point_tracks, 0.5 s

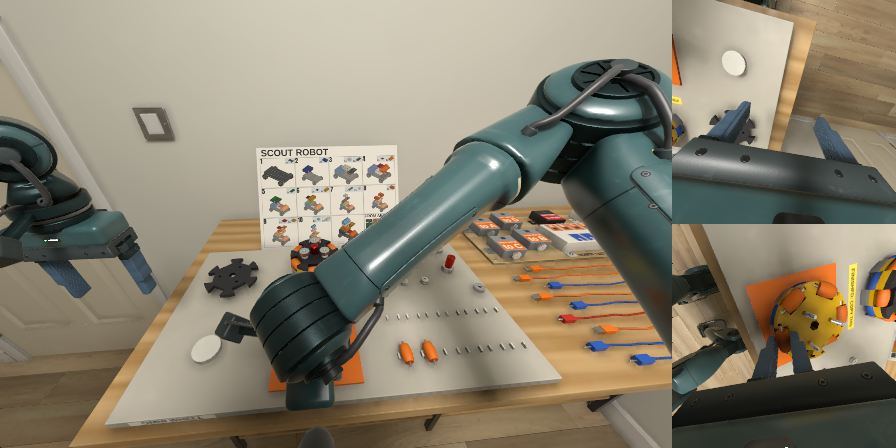R -31 201 338, -3 60 80, -7 -80 60, 19. L -347 97 349, 0 85 53, -100 4 -6, 90. Base. Head -4 32. Camera 425, 0 -85 -53
0: (308.7, 342.0, 0.242)
1: (314.4, 371.2, 0.327)
2: (313.9, 341.8, 0.350)
10: (62.5, 219.3, 0.285)
11: (74.7, 287.2, 0.345)
12: (149.3, 283.3, 0.352)
base: (0.000, 0.000, 0.000)
head: (-0.069, 0.561)

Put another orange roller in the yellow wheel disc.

0: (309.6, 344.6, 0.250)
1: (314.8, 369.2, 0.337)
2: (314.4, 346.3, 0.355)
10: (62.4, 219.3, 0.285)
11: (74.6, 287.3, 0.345)
12: (149.2, 283.3, 0.352)
head: (-0.067, 0.564)
